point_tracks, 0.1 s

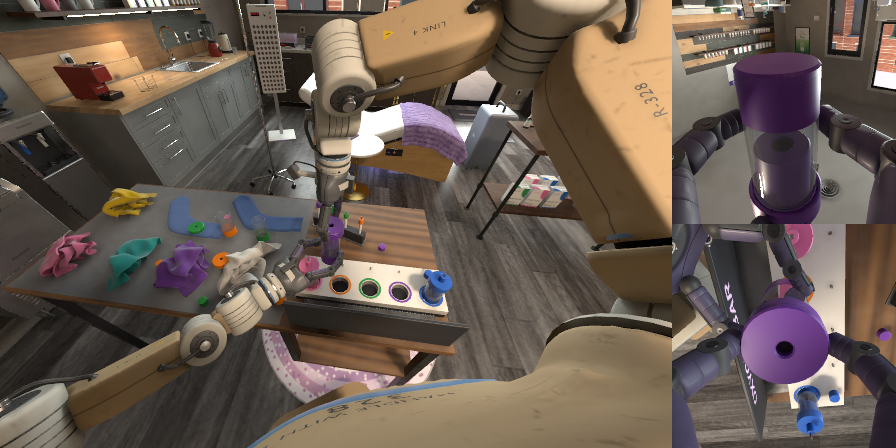R -12 4 499, -4 72 70, 29 -66 69, 53, tips 0 -34 146, 0 35 146. L -15 57 551, 74 -48 48, -68 -53 51, 42, tips 0 27 145, 0 -31 146. Base. Head -22 46. Camera 1513, 1 -70 -71
0: (331.5, 179.0, 0.415)
1: (324.5, 236.4, 0.473)
2: (334.6, 214.7, 0.524)
3: (0.000, -0.034, 0.146)
4: (0.000, 0.035, 0.146)
10: (288.1, 275.0, 0.493)
11: (320.7, 239.2, 0.567)
12: (337.4, 253.8, 0.535)
13: (0.000, 0.027, 0.145)
14: (0.000, -0.031, 0.146)
base: (0.000, 0.000, 0.000)
head: (-0.385, 0.801)

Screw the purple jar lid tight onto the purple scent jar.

0: (331.5, 179.1, 0.415)
1: (325.6, 234.0, 0.479)
2: (333.6, 216.8, 0.518)
3: (0.000, -0.012, 0.140)
4: (0.000, 0.003, 0.136)
10: (288.1, 275.0, 0.493)
11: (322.7, 240.7, 0.562)
12: (335.5, 251.9, 0.538)
13: (0.000, -0.001, 0.133)
14: (0.000, 0.012, 0.127)
